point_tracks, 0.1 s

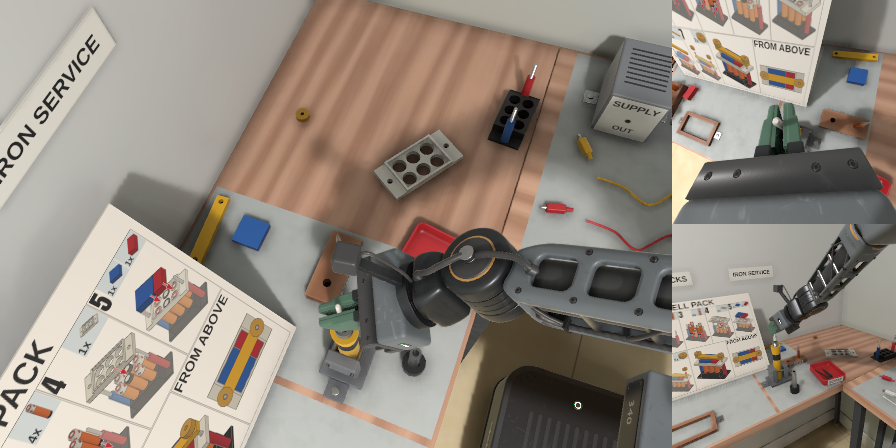R 1 106 626, -77 30 57, -5 -91 42, 4. Camera 828, -8 -41 -91
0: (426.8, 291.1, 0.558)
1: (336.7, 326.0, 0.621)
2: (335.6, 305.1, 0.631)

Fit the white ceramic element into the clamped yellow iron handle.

0: (426.6, 292.0, 0.561)
1: (336.8, 325.0, 0.625)
2: (335.9, 307.5, 0.633)
